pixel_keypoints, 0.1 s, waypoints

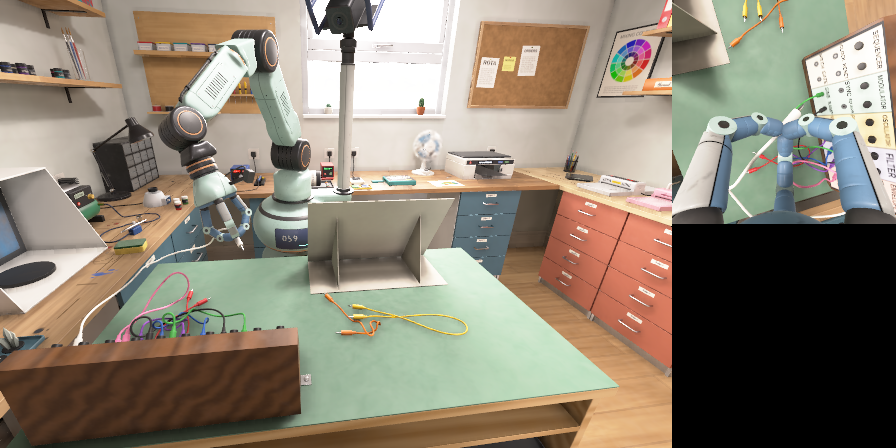R -222 32 676, 37 90 22, -55 41 -73, 2, tips 0 -9 132, 6 3 130, -8 7 133. Base. Camera 1339, 1 -93 -38

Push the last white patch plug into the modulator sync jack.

R378500381405578394399583406t500504497i498499499m505496496 B500501500
